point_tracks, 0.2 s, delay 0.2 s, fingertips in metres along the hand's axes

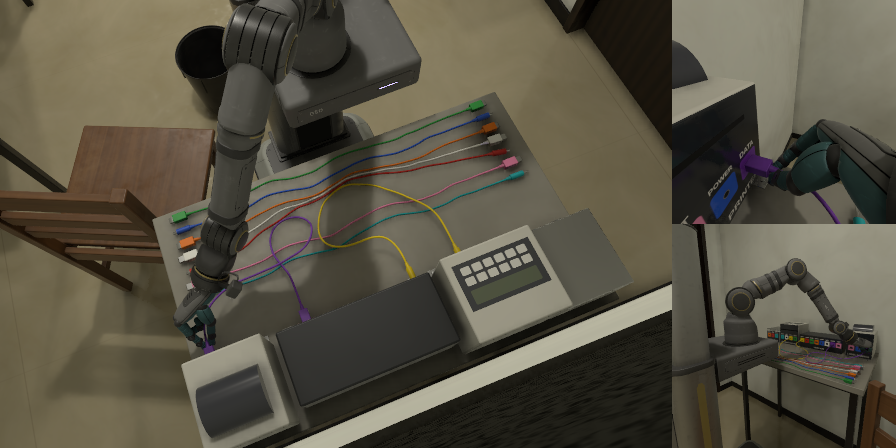R -233 212 918, 26 84 47, -94 33 -7, 0, tips 11 31 105, 14 44 106, 5 37 54. Base. Camera 974, -5 -35 -94
0: (178.1, 289.0, 0.862)
1: (210.2, 339.6, 0.919)
2: (199.5, 343.4, 0.917)
3 thumb: (0.011, 0.031, 0.105)
4 index: (0.014, 0.044, 0.106)
5 middle: (0.005, 0.037, 0.054)
base: (0.000, 0.000, 0.000)

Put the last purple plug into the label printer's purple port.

0: (177.0, 275.5, 0.848)
1: (208.1, 328.4, 0.906)
2: (192.4, 332.4, 0.905)
3 thumb: (0.013, 0.025, 0.105)
4 index: (0.013, 0.054, 0.105)
5 middle: (0.005, 0.036, 0.062)
